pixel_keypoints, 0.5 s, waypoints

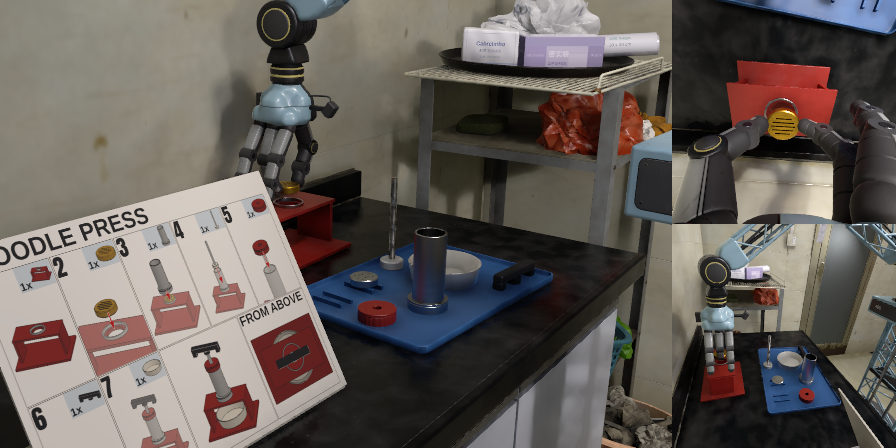R -89 -81 1569, -2 95 30, -56 24 -79, 39, tips 0 -33 175, 30 95 176, 0 29 177, -30 95 176. Camera 537, 1 -95 -30

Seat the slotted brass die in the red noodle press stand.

R453353506460446502445454509t500513497i500500500m500480494r500500500
